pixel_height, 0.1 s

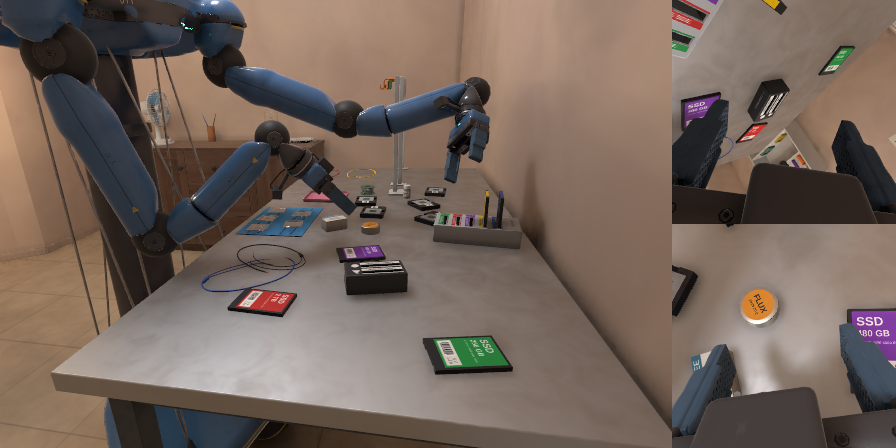R 9 254 904, 67 72 19, 28 -1 -96, 86. L 273 166 856, -29 67 -69, 30 -62 -72, 86. Base. Camera 349, -1 32 95, 100 3 0

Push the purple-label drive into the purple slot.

R331207094499507503500 L458166182489496516501 B500500500
